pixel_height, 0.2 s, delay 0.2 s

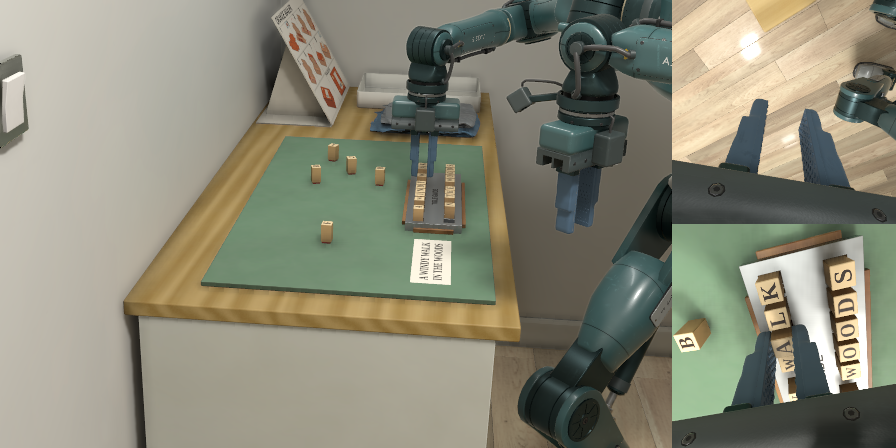R 157 516 1588, -1 100 -1, 99 0 -11, 15. L 293 413 1089, 0 100 -1, 76 0 65, 27. Base. Camera 562, 1 36 93, 100 -2 0

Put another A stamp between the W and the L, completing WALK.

R421172039500500500512 L574218149
